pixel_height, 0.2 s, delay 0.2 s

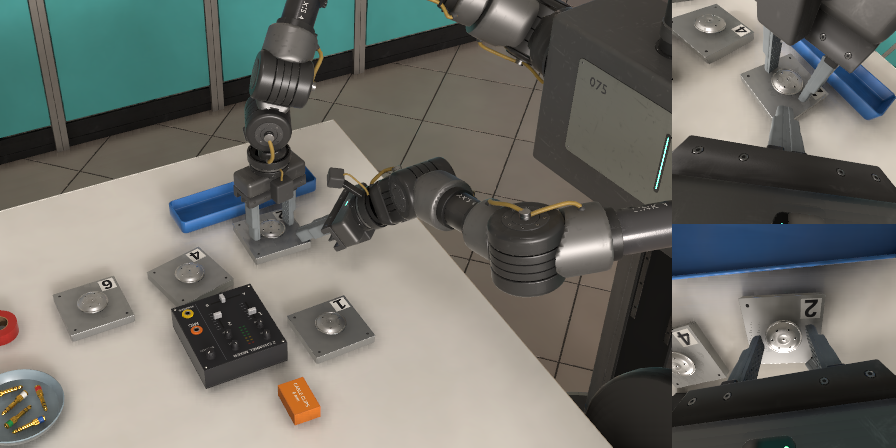R -99 1198 1425, 0 100 0, 80 0 60, 57. L -41 1201 1407, -76 60 27, 33 0 94, 0. Camera 1230, 0 64 77, 100 -1 0

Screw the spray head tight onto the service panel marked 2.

R269224030500497500486 L304237019499500498501
